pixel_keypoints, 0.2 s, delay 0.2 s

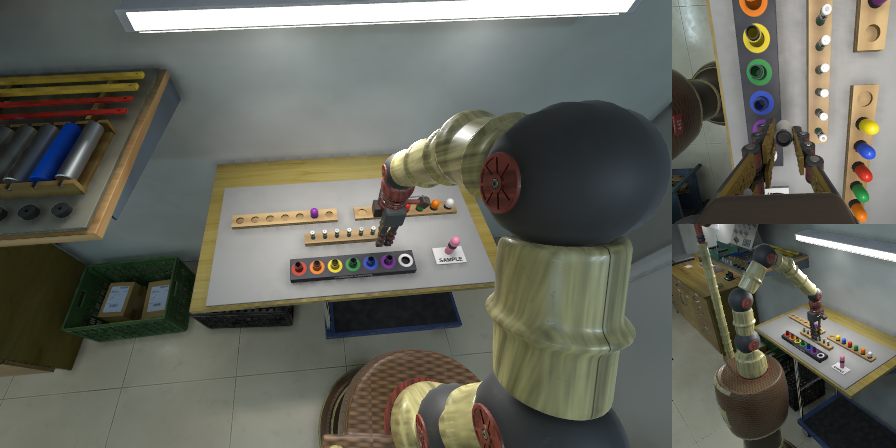R 140 38 859, -1 55 83, -9 -83 55, 22. Camera 860, 0 -55 -83

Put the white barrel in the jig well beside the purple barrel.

R580505500572542507570533492
